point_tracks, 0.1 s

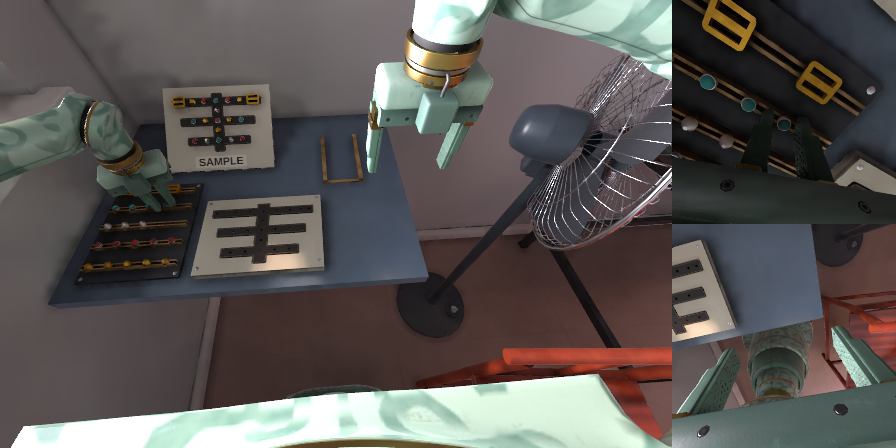R 100 -89 375, 0 56 83, 100 -6 4, 90. L -389 -48 610, 1 55 84, 91 -35 21, 21. Base. Camera 505, 0 -55 -83
0: (433.4, 70.2, 0.275)
1: (368.1, 161.3, 0.373)
2: (446.3, 156.9, 0.377)
10: (127.5, 162.6, 0.510)
11: (171.8, 198.7, 0.614)
12: (152.7, 204.8, 0.606)
base: (0.000, 0.000, 0.000)

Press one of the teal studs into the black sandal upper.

0: (433.4, 70.3, 0.275)
1: (368.1, 161.3, 0.373)
2: (446.3, 156.9, 0.377)
10: (127.4, 162.3, 0.510)
11: (166.9, 200.0, 0.612)
12: (157.6, 202.9, 0.608)
